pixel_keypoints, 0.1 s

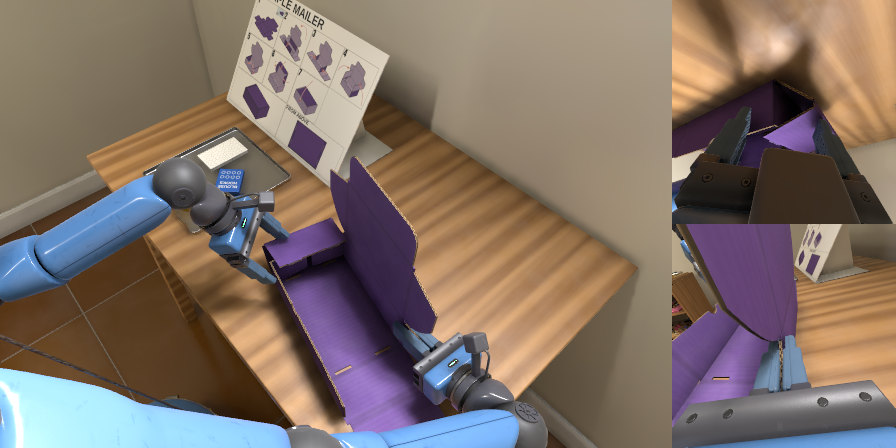R 110 170 794, -58 -47 66, 81 -45 38, 6. L -111 56 860, 51 51 69, 21 -85 48, 79. Base. Camera 774, 0 -64 -77

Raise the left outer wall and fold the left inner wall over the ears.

R621728502561660502570650500 L396501490451520486431589499 B500500500
